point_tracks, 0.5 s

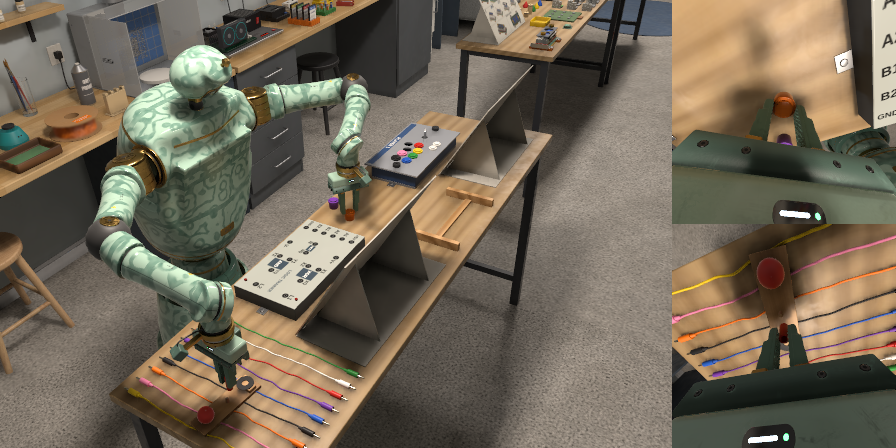R -224 320 1278, 5 83 55, -79 -30 53, 13. L 39 -47 1839, 4 83 56, -93 24 -28, 30. Base. Camera 1035, -5 -83 -56
0: (217.4, 335.3, 1.212)
1: (232.0, 381.3, 1.269)
2: (221.0, 374.5, 1.286)
10: (347.0, 171.8, 1.771)
11: (340.5, 209.0, 1.832)
12: (356.0, 205.1, 1.846)
base: (0.000, 0.000, 0.000)

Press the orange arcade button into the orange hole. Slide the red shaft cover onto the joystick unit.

0: (254.8, 279.6, 1.297)
1: (264.8, 323.4, 1.360)
2: (257.5, 320.3, 1.369)
10: (347.1, 171.0, 1.771)
11: (345.1, 207.0, 1.835)
12: (351.4, 205.5, 1.841)
